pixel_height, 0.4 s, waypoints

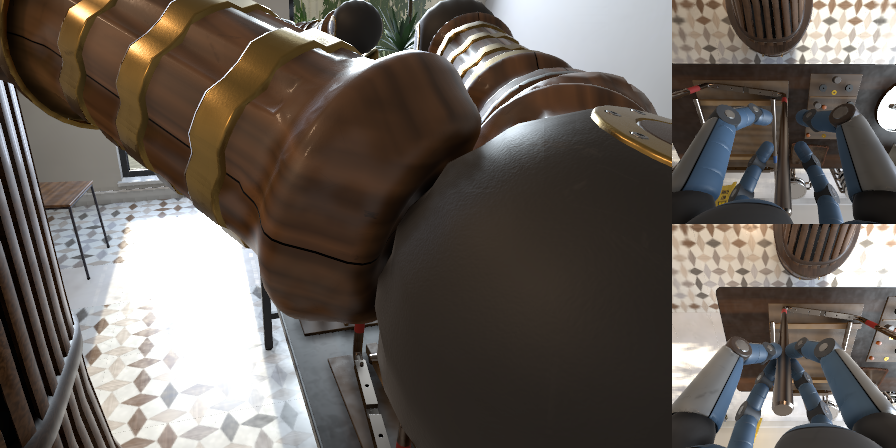R 112 315 517, -2 100 0, 50 1 87, 15, tips 0 -18 177, 17 -1 177, 0 16 176, -17 0 177. L 24 315 833, -3 100 -1, -87 -2 49, 54, tips 0 37 179, 37 0 179, 0 -36 179, -36 0 179. Base. Camera 685, 0 40 92, 100 -1 0

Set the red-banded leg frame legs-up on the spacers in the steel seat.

R426290370500500500485t500507496i488501493m500490494r511500495 L350197370500500500499i500500500m500500500r500500500 B500500500
